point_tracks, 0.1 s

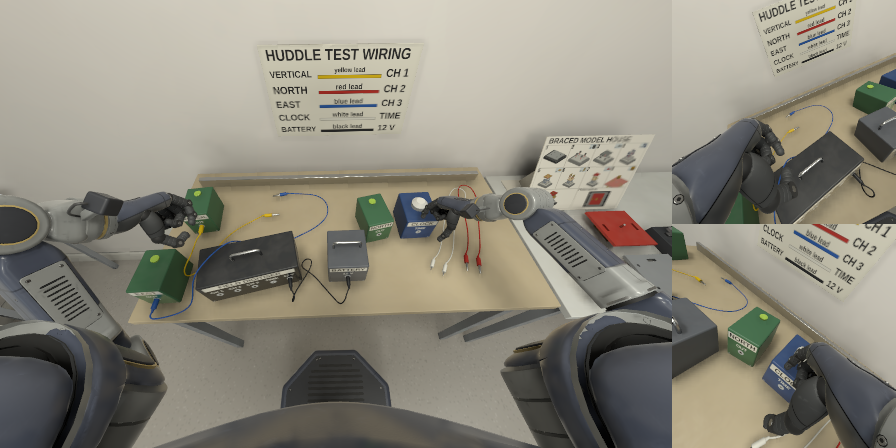R 285 6 663, -23 64 74, -33 -76 56, 49, tips 15 3 124, 15 90 125, 6 44 74, -10 40 66, -22 39 59. L -303 16 472, 35 54 77, 2 81 -58, 9, tips 18 -30 106, 18 -64 108, 6 -43 74, -10 -40 66, -22 -39 60. Base. Camera 700, 0 -58 -81
0: (456.8, 195.4, 0.575)
1: (438.1, 234.0, 0.644)
2: (424.8, 216.2, 0.683)
3: (0.015, 0.003, 0.124)
4: (0.015, 0.090, 0.125)
5: (0.006, 0.044, 0.074)
6: (-0.010, 0.040, 0.066)
7: (-0.022, 0.039, 0.059)
10: (131.6, 194.0, 0.380)
11: (188.5, 236.2, 0.463)
12: (193.4, 224.8, 0.480)
13: (0.018, -0.030, 0.106)
14: (0.018, -0.064, 0.108)
15: (0.006, -0.043, 0.074)
16: (-0.010, -0.040, 0.066)
17: (-0.022, -0.039, 0.060)
base: (0.000, 0.000, 0.000)

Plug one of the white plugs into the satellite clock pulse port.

0: (466.1, 199.8, 0.577)
1: (449.6, 239.2, 0.642)
2: (431.3, 223.0, 0.676)
3: (0.015, 0.003, 0.125)
4: (0.015, 0.091, 0.125)
7: (-0.021, 0.039, 0.060)
14: (0.017, -0.064, 0.108)
15: (0.006, -0.044, 0.073)
17: (-0.021, -0.039, 0.059)
